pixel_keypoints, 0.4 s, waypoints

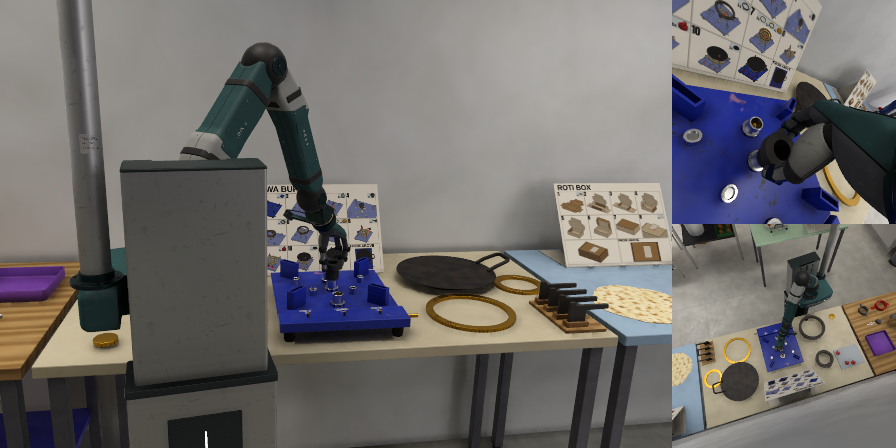R -10 109 1618, -3 97 26, 61 -19 77, 48, tips 15 13 125, 24 75 125, 7 76 125. Base. Camera 1464, 3 -97 -26

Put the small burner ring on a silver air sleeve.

R497497501489563504501556497t501520497i499490498m499491498 B500500500
